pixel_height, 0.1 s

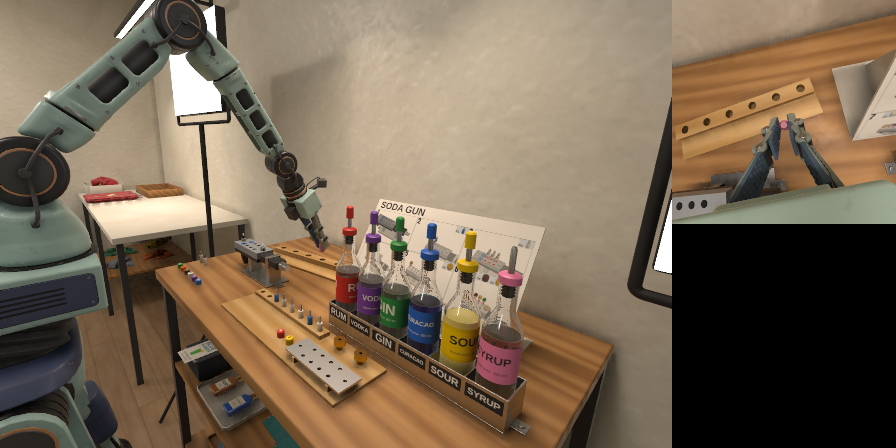R -43 296 967, 35 86 37, 72 1 -70, 15. Base. Camera 422, 0 24 97, 100 -1 0

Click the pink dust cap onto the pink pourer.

R329236151499506500485 B500500500
